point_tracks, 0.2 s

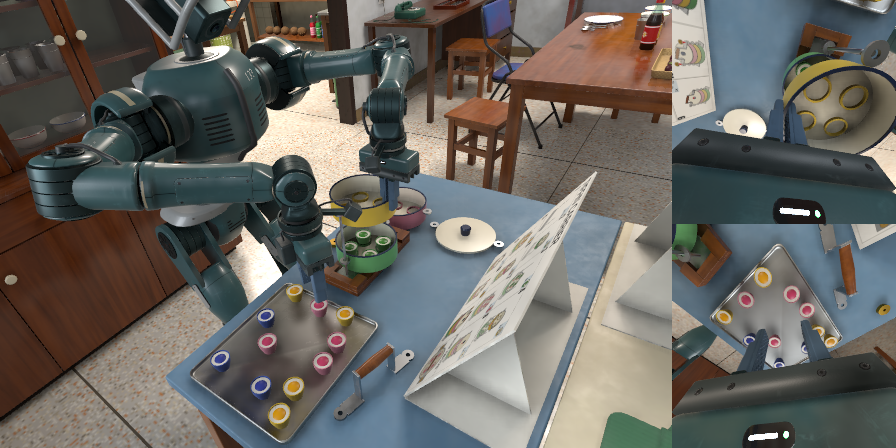R -39 106 737, 11 81 57, 46 47 -75, 46. L 113 -43 882, 10 81 58, -79 -29 54, 4. Base. Camera 667, -11 -81 -57
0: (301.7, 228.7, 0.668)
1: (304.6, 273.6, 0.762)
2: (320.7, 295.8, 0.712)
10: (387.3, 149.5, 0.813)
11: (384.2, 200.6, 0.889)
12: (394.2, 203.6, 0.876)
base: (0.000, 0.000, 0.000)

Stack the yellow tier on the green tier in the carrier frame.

0: (301.6, 228.6, 0.668)
1: (304.6, 273.6, 0.762)
2: (320.6, 295.7, 0.712)
10: (387.5, 151.5, 0.815)
11: (385.1, 202.5, 0.890)
12: (393.3, 205.0, 0.879)
